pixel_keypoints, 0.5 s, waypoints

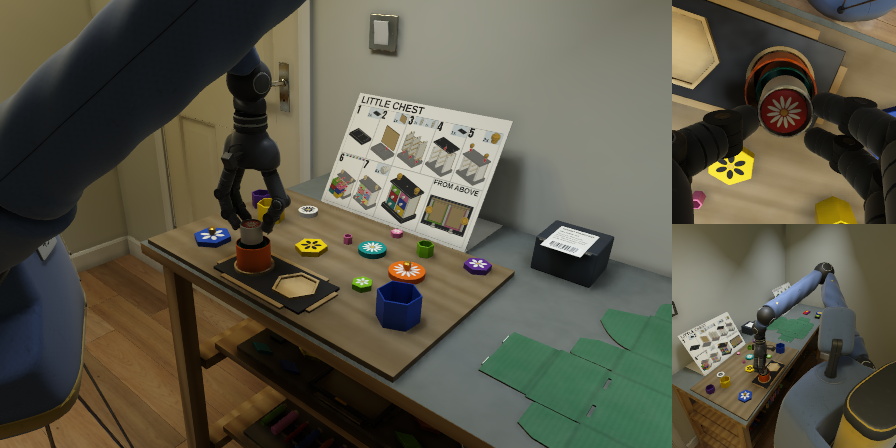R -158 -9 1023, -4 90 43, -90 -22 38, 36, tips 0 -30 177, 15 30 179, -15 28 178. Base. Camera 545, 2 -91 -42

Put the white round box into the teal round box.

R417418508429510509407501507t500502500i500497499m500500500 B500500500
